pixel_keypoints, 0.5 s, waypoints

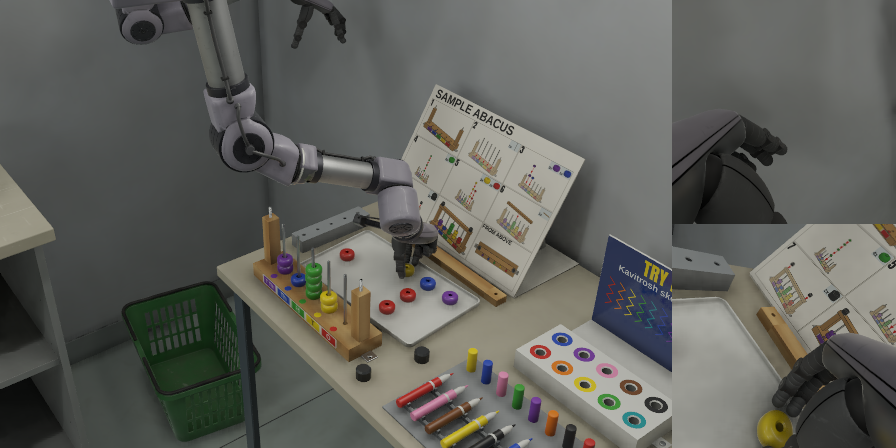R 143 84 1764, 0 83 55, 41 -50 76, 34, tips 15 22 124, 23 71 126, 5 71 125, -11 40 66, -27 38 59. L -42 -437 2070, 0 83 55, -93 20 -29, 96, tips 15 12 123, 26 -105 124, 5 -106 125, -16 -106 122, -40 -102 103. Base. Camera 1073, 0 -83 -55

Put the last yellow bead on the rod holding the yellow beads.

R571489501566570506571556497t500508499i500492499m500494499r500500499l500500499 L481153500
